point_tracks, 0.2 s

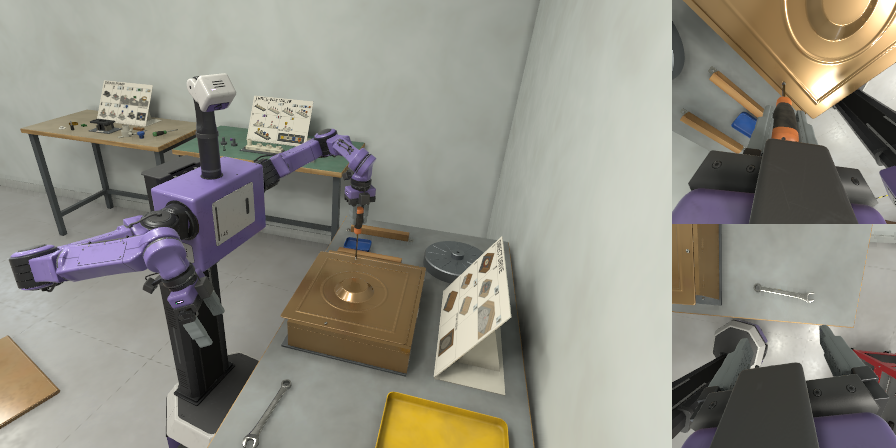R -282 226 969, 34 83 44, -3 47 -88, 94. L 77 -15 1487, -4 88 47, -94 13 -31, 30. Base. Camera 941, 3 -88 -47
0: (183.4, 282.4, 0.917)
1: (216.6, 307.3, 1.019)
2: (202.4, 341.6, 0.919)
10: (359.6, 186.8, 1.430)
11: (350.6, 219.7, 1.479)
12: (364.0, 217.9, 1.495)
base: (0.000, 0.000, 0.000)

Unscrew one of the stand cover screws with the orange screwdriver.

0: (183.7, 282.4, 0.917)
1: (216.9, 307.2, 1.019)
2: (202.6, 341.6, 0.919)
10: (359.6, 187.3, 1.432)
11: (355.9, 220.4, 1.480)
12: (358.7, 218.2, 1.496)
